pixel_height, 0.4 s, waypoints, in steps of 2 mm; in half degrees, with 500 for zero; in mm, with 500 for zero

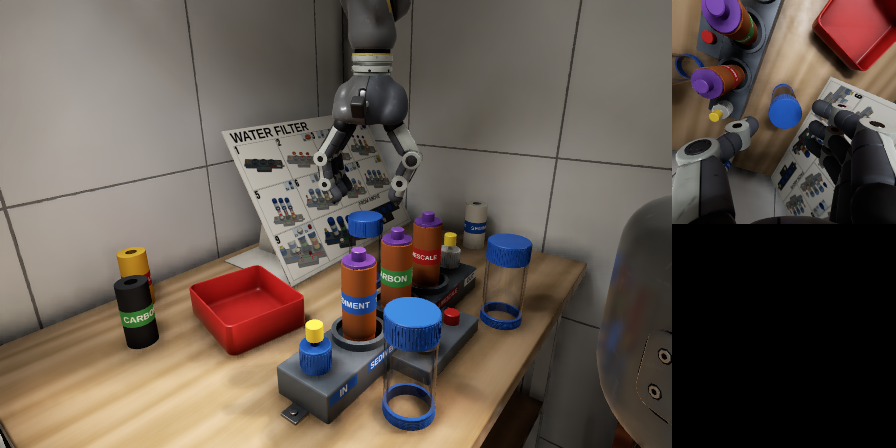R 48 182 673, -3 100 3, -95 -4 30, 69, tips 0 -47 176, 30 45 178, 0 45 178, -30 45 178. Camera 1081, -1 34 94, 100 3 0

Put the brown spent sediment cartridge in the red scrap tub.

R367178457500500500499t500500500i500500500m500500500r500500500
